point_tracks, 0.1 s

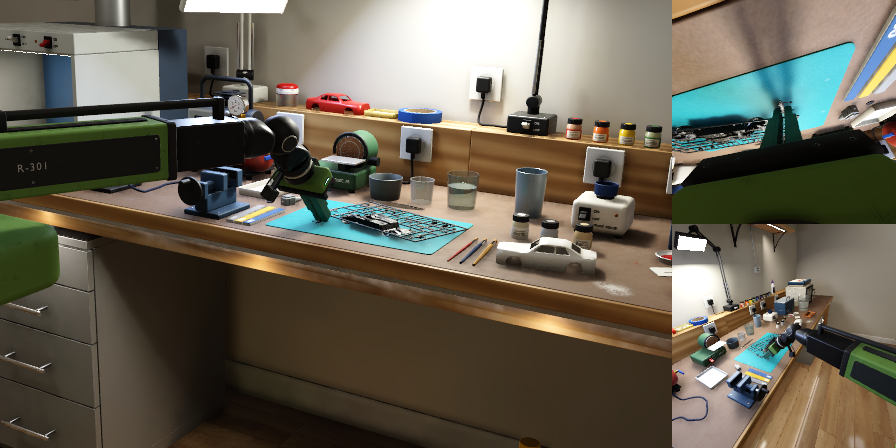R -29 -21 1730, 29 55 78, -87 -19 45, 6. Camera 470, 3 -96 -27
0: (302.3, 178.2, 1.636)
1: (326.2, 213.8, 1.724)
2: (315.5, 211.6, 1.736)

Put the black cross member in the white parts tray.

0: (306.4, 179.8, 1.623)
1: (325.5, 214.8, 1.716)
2: (314.7, 210.9, 1.727)
